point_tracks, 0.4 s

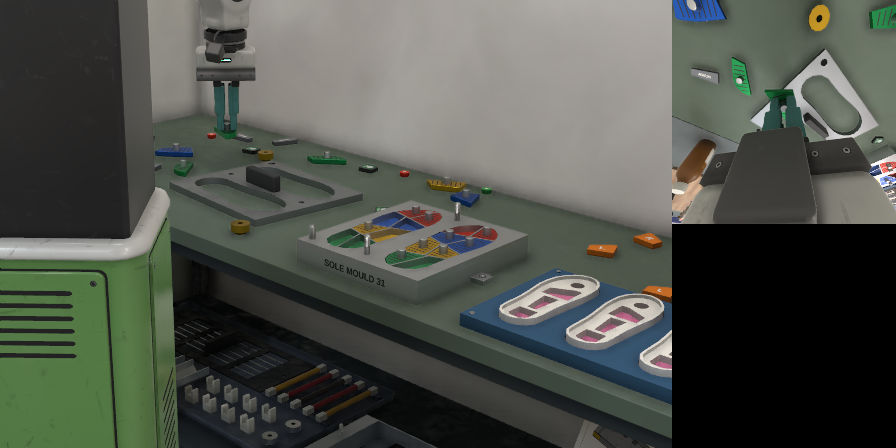R -181 -170 1803, -1 94 34, 100 -2 9, 10. Base. Camera 531, 1 -94 -33
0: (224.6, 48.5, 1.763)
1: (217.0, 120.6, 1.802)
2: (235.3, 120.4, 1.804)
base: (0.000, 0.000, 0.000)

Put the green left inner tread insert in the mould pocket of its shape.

0: (252.4, 55.5, 1.664)
1: (247.2, 131.2, 1.706)
2: (259.6, 131.9, 1.703)
